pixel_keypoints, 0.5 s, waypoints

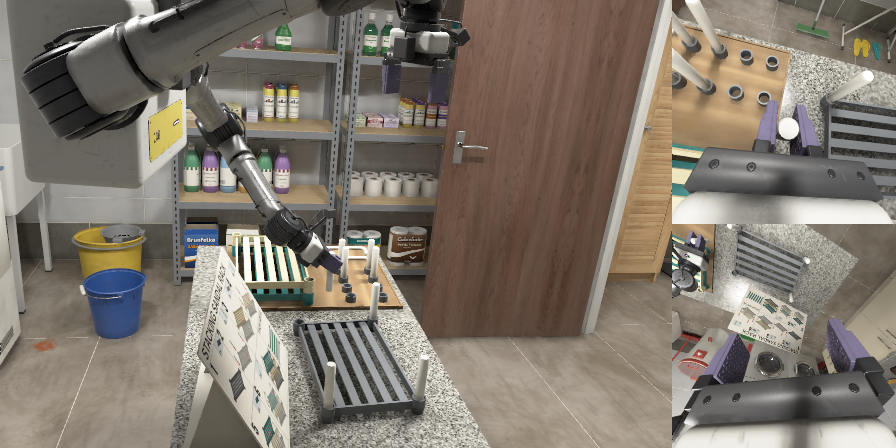R 139 -239 1069, -6 93 36, 69 30 -66, 94. L -5 104 1560, 74 55 39, 22 35 -91, 18. Base. Camera 1567, 7 -94 -34

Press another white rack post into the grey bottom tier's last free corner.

R583196500 L417527456454574447455569438 B500500500
